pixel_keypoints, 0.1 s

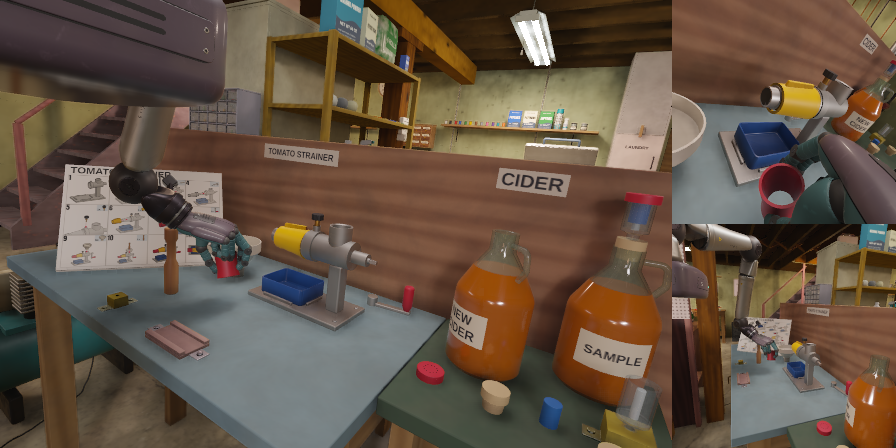R -227 85 754, 10 89 44, 98 -17 12, 33, tips 14 21 124, 24 69 126, 6 71 124, -10 43 56, -22 42 51. Camera 1110, 9 -97 -21

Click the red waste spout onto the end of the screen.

R380471548388554522406546524t504529491i497480494m499489497r500500500l501500500
